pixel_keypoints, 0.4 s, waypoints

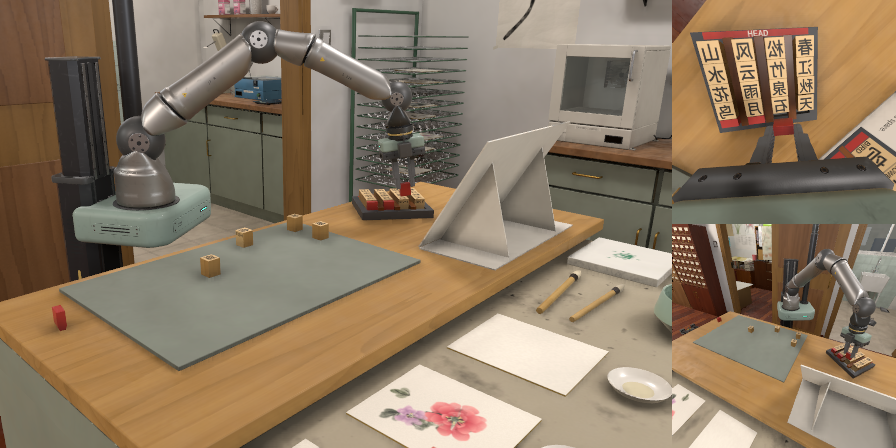R 181 -108 1567, 13 94 32, 98 -17 10, 27. Base. Camera 468, 1 -95 -30

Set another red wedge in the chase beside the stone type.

R563381504561449504574446504 B500500500
